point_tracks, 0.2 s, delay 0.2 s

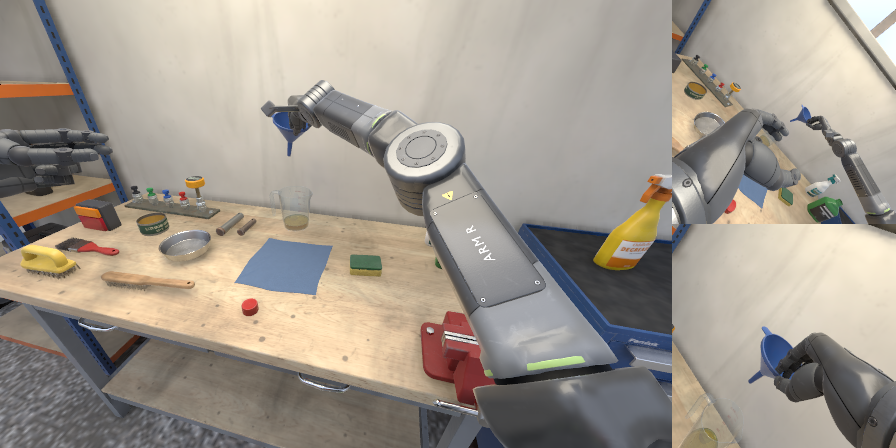R -118 -274 732, -22 35 91, -25 -92 29, 0, tips 15 38 124, 21 53 126, 4 53 125, -12 55 121, -28 49 109. L -336 -103 348, 88 -15 46, 48 44 -76, 55, tips 15 -12 124, 23 -82 125, 6 -81 125, -10 -40 66, -22 -39 60. Camera 1410, 2 -87 -50
0: (297.8, 94.4, 0.623)
1: (295.0, 130.9, 0.729)
2: (293.5, 125.3, 0.735)
3: (0.015, 0.038, 0.124)
4: (0.021, 0.053, 0.126)
5: (0.004, 0.053, 0.125)
6: (-0.012, 0.055, 0.121)
7: (-0.028, 0.049, 0.109)
10: (-46.5, 150.2, 0.293)
11: (82.8, 154.6, 0.319)
12: (97.0, 142.8, 0.376)
13: (0.015, -0.012, 0.124)
14: (0.023, -0.082, 0.125)
15: (0.006, -0.081, 0.125)
16: (-0.010, -0.040, 0.066)
17: (-0.022, -0.039, 0.060)

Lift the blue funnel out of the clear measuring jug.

0: (303.9, 97.4, 0.613)
1: (291.8, 136.2, 0.706)
2: (291.3, 130.9, 0.714)
3: (0.015, 0.050, 0.120)
4: (0.021, 0.045, 0.123)
5: (0.005, 0.050, 0.123)
6: (-0.012, 0.054, 0.120)
7: (-0.027, 0.049, 0.109)
10: (-46.6, 150.1, 0.292)
11: (82.9, 154.5, 0.319)
12: (97.0, 142.8, 0.376)
13: (0.015, -0.011, 0.125)
14: (0.023, -0.081, 0.125)
15: (0.006, -0.082, 0.125)
16: (-0.010, -0.040, 0.065)
17: (-0.021, -0.039, 0.060)
